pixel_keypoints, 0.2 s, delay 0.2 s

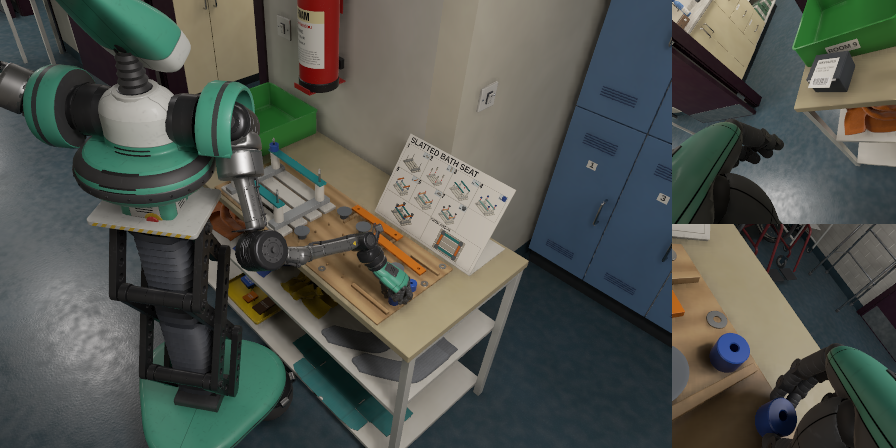R 170 213 1590, -1 76 65, 93 24 -26, 27, tips 14 25 124, 24 67 126, 6 68 126, -10 40 63, -21 39 57. L -768 -309 1719, -1 77 64, -17 63 -76, 96, tips 15 12 123, 21 -106 124, 4 -106 125, -13 -107 122, -28 -104 102. Base. Camera 1220, 2 -76 -65

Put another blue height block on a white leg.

R561549484552592484563596486t502509498i499494499m500496498r500500496l500500497 L247301500 B500500500
